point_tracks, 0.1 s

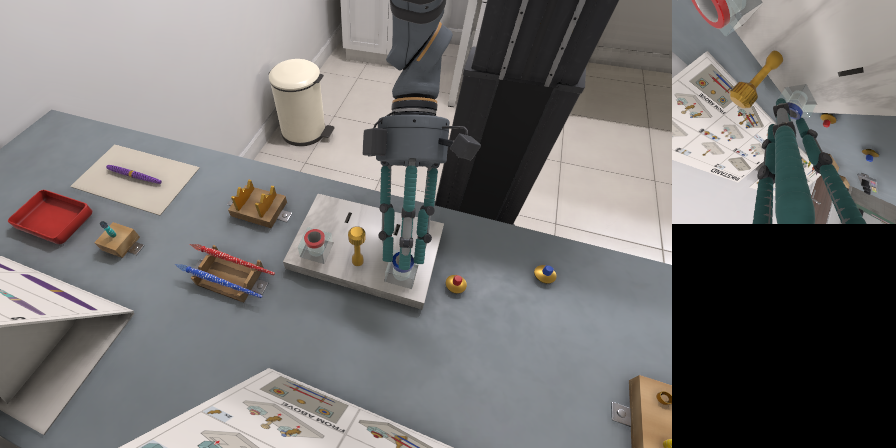R 102 47 571, -4 99 14, 14 -13 98, 39. Camera 571, -6 -60 -80
0: (408.6, 173.8, 0.554)
1: (403.9, 259.0, 0.543)
2: (402.4, 250.6, 0.600)

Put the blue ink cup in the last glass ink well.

0: (408.7, 173.4, 0.554)
1: (404.2, 259.7, 0.535)
2: (402.3, 249.4, 0.606)
